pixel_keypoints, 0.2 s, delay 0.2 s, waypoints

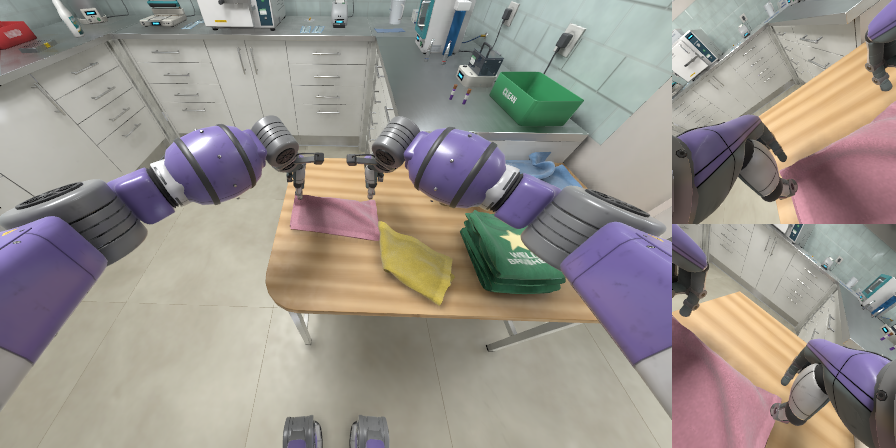R 94 -98 632, 0 67 74, -3 -74 67, 17, tips 15 25 124, 15 70 126, 6 44 74, -10 40 66. L -99 -96 634, 0 69 73, 0 73 -69, 17, tips 15 -25 124, 15 -69 125, 6 -43 74, -10 -40 66. Base. Head 0 52. Camera 1310, 0 -62 -78

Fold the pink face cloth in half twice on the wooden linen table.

R548391476542452495538439490t500501500i499500500m500500499r500500500 L459390500463456495465441505t500500500i500500500m500500500r500500499 B500500500
